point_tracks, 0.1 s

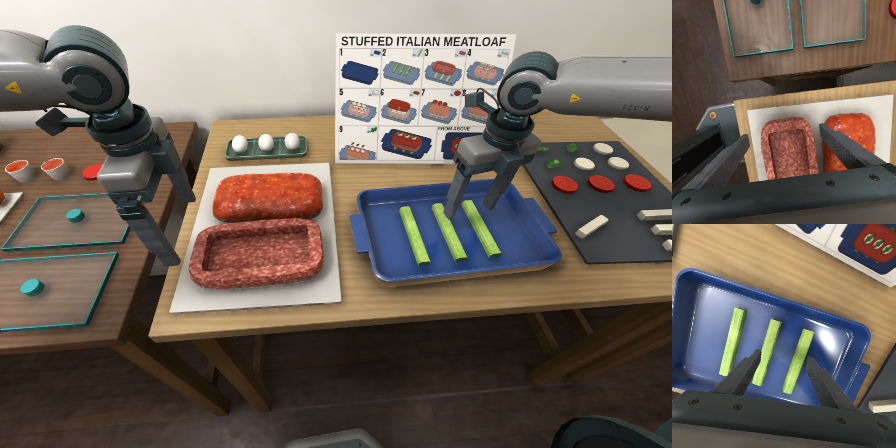R 276 -35 657, 0 64 76, 96 -21 18, 82. L -266 2 540, 0 65 76, -11 -76 64, 128. Base. Head -9 49. Camera 545, 0 -65 -76
0: (490.9, 159.8, 0.565)
1: (446.7, 211.2, 0.648)
2: (490.5, 201.1, 0.667)
10: (146.0, 169.1, 0.449)
11: (186.5, 193.5, 0.588)
12: (168.1, 260.4, 0.493)
base: (0.000, 0.000, 0.000)
head: (-0.151, 0.863)

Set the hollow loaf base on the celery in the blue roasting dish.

0: (463.2, 159.8, 0.549)
1: (418.1, 220.2, 0.619)
2: (469.9, 195.4, 0.663)
10: (147.6, 173.8, 0.456)
11: (187.2, 196.9, 0.595)
12: (169.3, 263.4, 0.500)
